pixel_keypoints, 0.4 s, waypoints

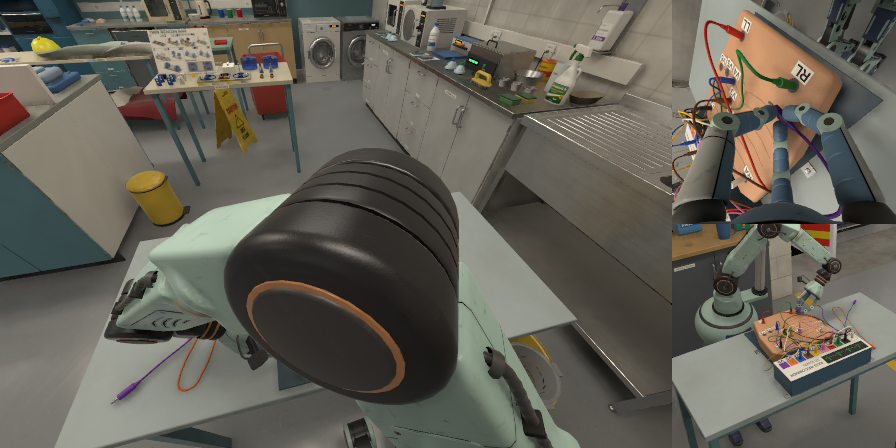R -82 210 497, 69 36 63, -68 63 38, 10, tips 0 -18 146, 11 1 145, -11 0 145. Base. Head -13 46. Camera 587, 0 -70 -72

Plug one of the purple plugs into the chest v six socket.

R402641483462649491456656483t500500500i485499493m516500492 E500500
